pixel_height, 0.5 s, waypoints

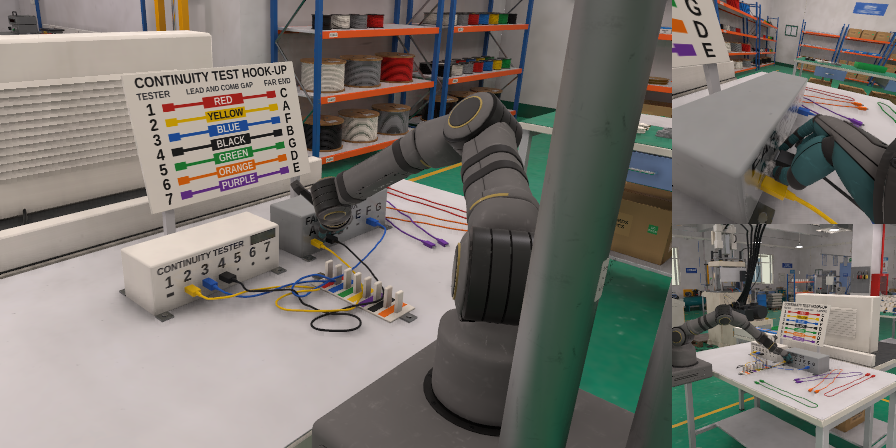R -7 486 1150, -41 80 43, 70 -3 71, 9, tips 5 27 103, 12 61 106, 6 38 53. Base. Camera 525, 1 37 93, 100 -3 0

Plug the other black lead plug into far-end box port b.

R331237036483497487505t509493503i501497500m500499508
